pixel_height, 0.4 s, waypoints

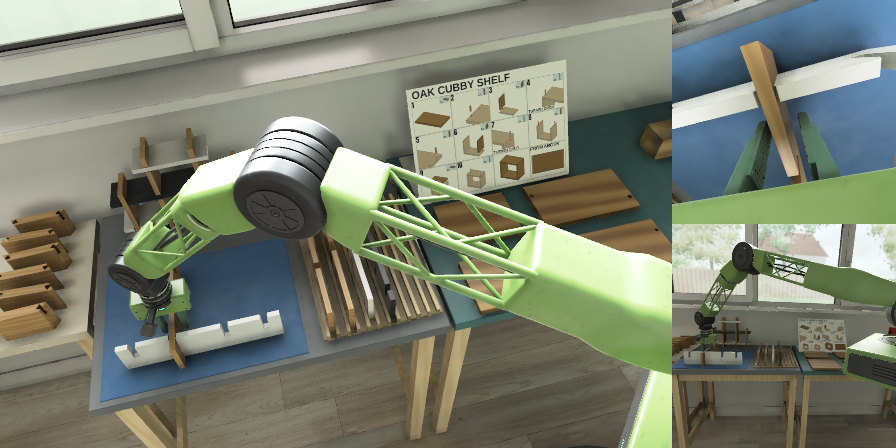R -423 1056 618, 0 100 0, -98 0 -21, 36. Base. Camera 1099, -5 76 65, 100 7 0

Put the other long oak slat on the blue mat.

R172308111 B500500500
